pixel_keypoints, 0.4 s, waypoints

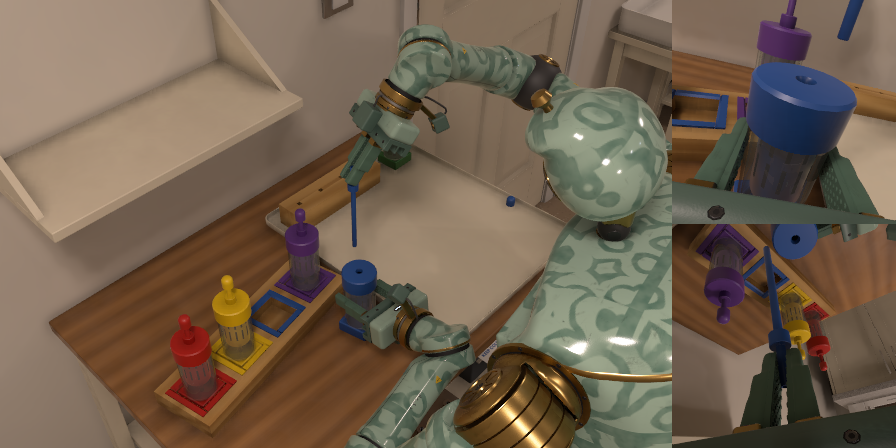R 24 -77 1153, -50 79 36, 44 59 -68, 7. L 34 116 1284, -66 -36 66, 74 -46 48, 54. Base. Camera 1017, -4 -75 -66

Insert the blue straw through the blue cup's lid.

R560354490518450484525461488 L568645500532585498505613502 B500500500
